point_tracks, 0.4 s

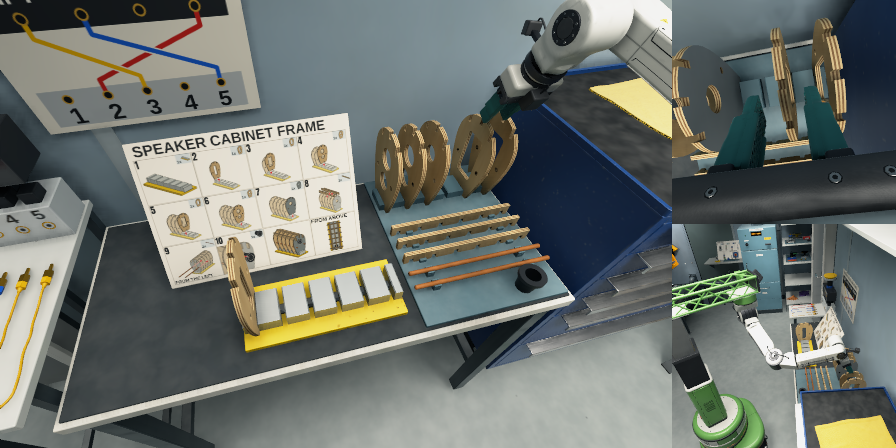R 336 -233 689, -11 24 96, 97 -18 16, 36. Base. Head -44 50. Camera 626, 0 -64 -77
0: (535.1, 72.9, 0.574)
1: (483.3, 113.6, 0.685)
2: (507.1, 110.2, 0.694)
base: (0.000, 0.000, 0.000)
head: (-0.768, 0.874)

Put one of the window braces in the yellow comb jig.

0: (523.0, 84.8, 0.603)
1: (475.2, 122.0, 0.715)
2: (498.2, 118.7, 0.723)
